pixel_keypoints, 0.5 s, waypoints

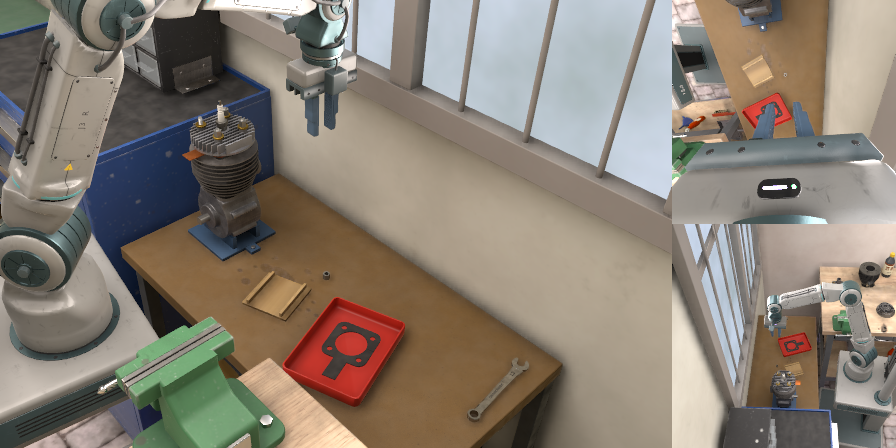R -24 -167 1191, -2 78 63, 76 -39 52, 26. Base. Camera 943, 2 -79 -61

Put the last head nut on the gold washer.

R491416604481504598499489597 B500500500
